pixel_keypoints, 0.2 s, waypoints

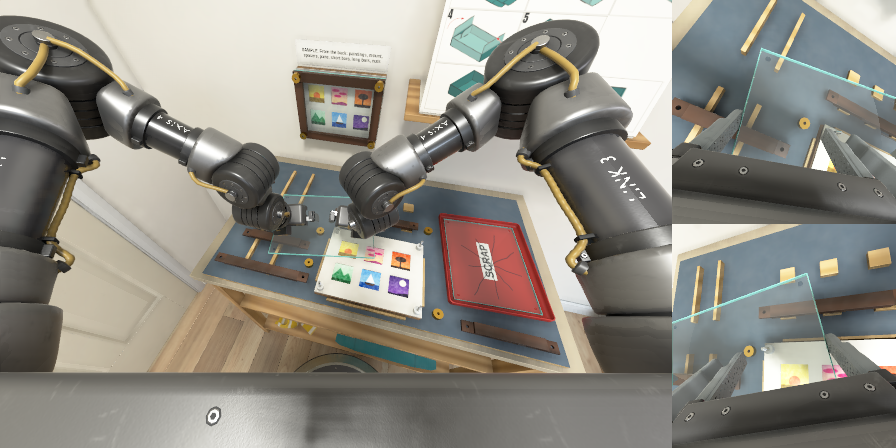R 49 -5 618, -9 6 99, 99 13 8, 110. L -113 -11 623, 14 8 99, 99 -5 -13, 110. Base. Head 0 53. Camera 595, 0 -61 -80

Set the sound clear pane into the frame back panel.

R535511451500509457544516463 L450508443488509454444513453 B500500500
